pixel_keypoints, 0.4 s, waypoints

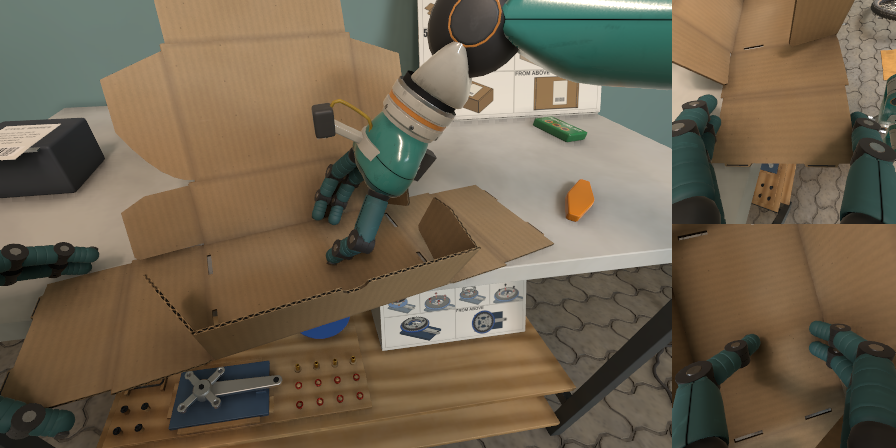R -4 9 375, -47 68 56, -14 -69 71, 49, tips 0 -33 145, 12 33 146, -12 34 146. L -238 93 284, 67 25 70, 32 76 -57, 126, tips 0 76 145, 12 -74 146, -12 -74 147. Base. Head -8 39. Camera 1045, 0 -78 -63

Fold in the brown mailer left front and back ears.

R554393507500552503493484511t500495501i500500500m500500500 L094572657213731592257519581t500498500i500501500m500500499 B500500500
